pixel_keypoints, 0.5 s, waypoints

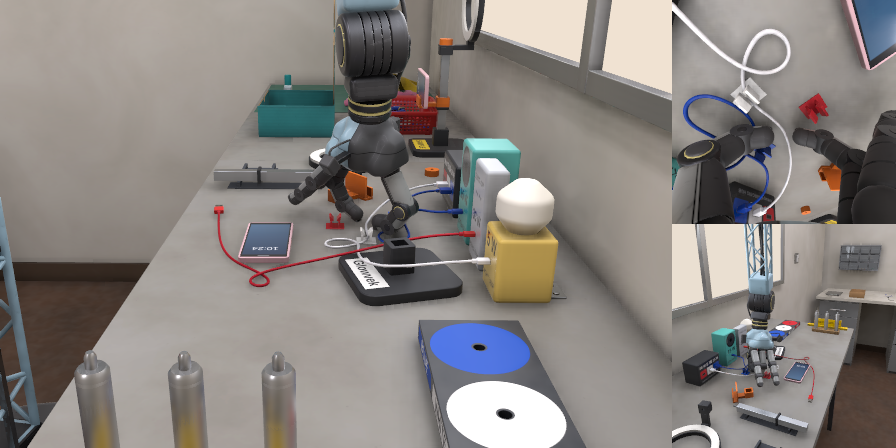R 48 -3 1012, 1 84 55, -76 -35 55, 22, tips 0 -24 157, 30 123 159, 0 21 160, -30 124 157. Camera 351, 1 -94 -34

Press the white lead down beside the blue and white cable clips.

R532352491540468490523454491t500500502i500503497m500500500r500500500
